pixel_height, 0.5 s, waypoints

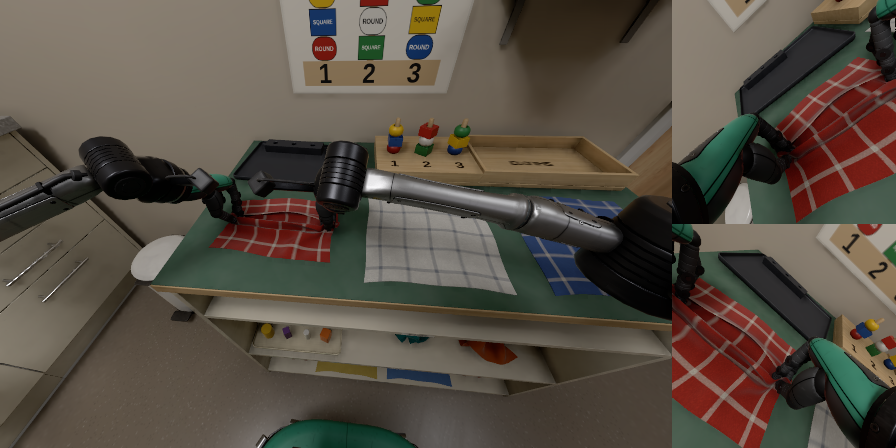R -26 342 324, -6 100 2, -2 -2 100, 0, tips 14 39 122, 25 48 125, 5 55 121, -10 43 56, -22 42 51. L -231 341 346, 6 100 1, -22 3 -97, 0, tips 14 -43 121, 25 -50 126, 6 -58 122, -10 -43 56, -22 -42 51. Base. Head 6 31. Camera 356, -2 73 69, 100 3 0

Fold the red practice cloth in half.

R326223014499500500530t501484503i498523500m501514505r500498509l500498506 L233217016499500500529t501517504i498480499m501491504r500502509l501502508 B500500500
